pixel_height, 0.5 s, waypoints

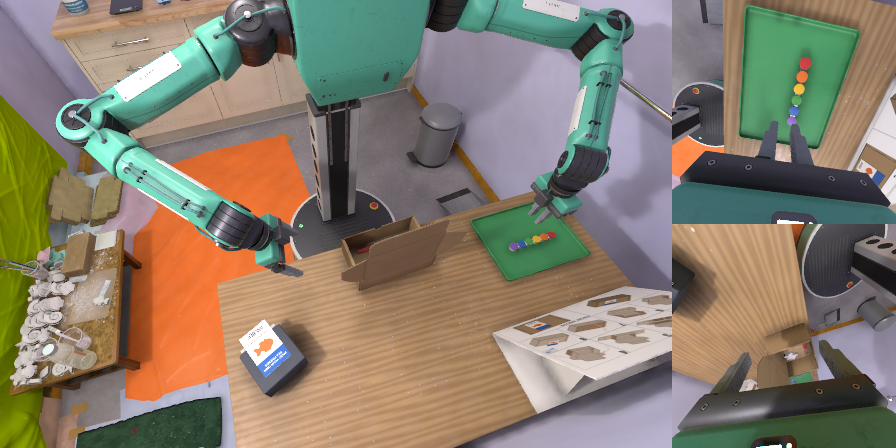R -126 712 378, 47 87 15, -17 -8 98, 100. L 532 764 508, 0 100 1, 30 1 -95, 18. Base. Camera 896, -3 84 54, 100 3 0

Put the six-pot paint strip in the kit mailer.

R294251184 L548225087499500499500 B500500500
